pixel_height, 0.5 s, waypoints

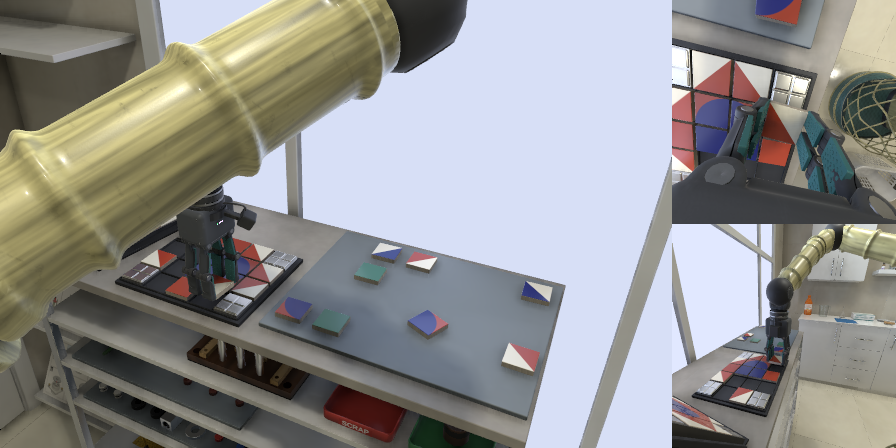R -204 572 811, 1 100 0, -50 0 -86, 48. Camera 630, 0 50 87, 100 -1 0

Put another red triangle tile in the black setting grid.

R205279051500492501494
